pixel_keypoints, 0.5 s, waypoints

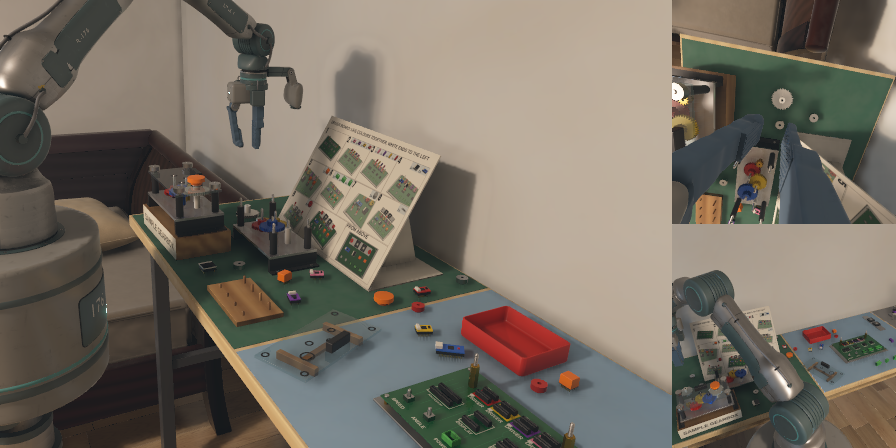R -205 -200 1578, -5 94 35, 92 -10 38, 27. Base. Camera 1363, 5 -94 -35

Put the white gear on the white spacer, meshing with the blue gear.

R417370525 B500500500
